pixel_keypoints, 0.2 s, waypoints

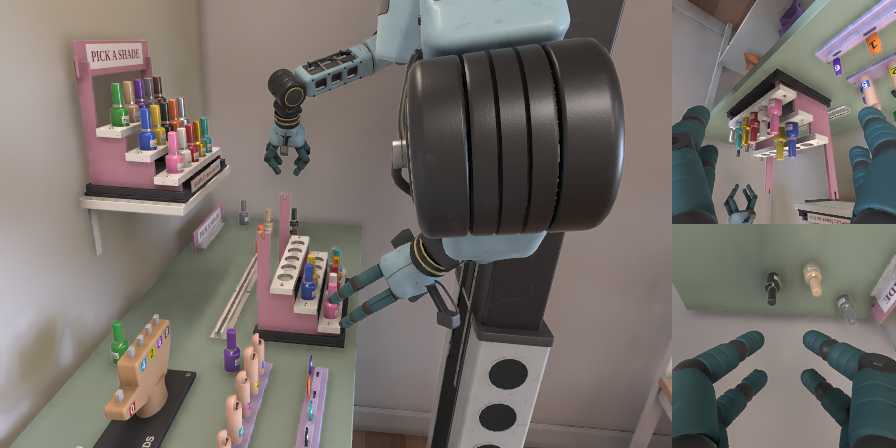R -122 -148 1175, -7 66 75, -100 -6 -4, 29, tips 19 -23 131, 19 23 131, -19 22 131, -19 -22 131. L 62 109 696, -42 50 76, -81 18 -56, 112, tips 19 66 131, 19 -66 131, -19 -66 131, -19 66 131. Base. Camera 511, 6 -93 -37

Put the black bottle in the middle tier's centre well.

R450373551469429536450425554i500500500m500500500 L584555500t500500500i500501500m500501500r500499500 B500500500
